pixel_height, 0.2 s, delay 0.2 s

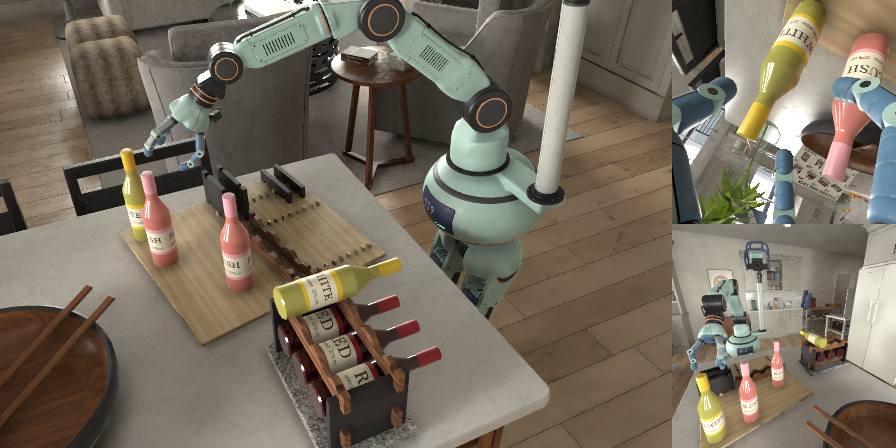R -402 720 1240, -62 77 -17, 37 10 -92, 85, tips 0 -51 147, 44 26 147, -44 26 147. Base. Camera 954, -1 60 80, 100 2 0

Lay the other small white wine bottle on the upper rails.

R160158218499500501501i500500500m500500500
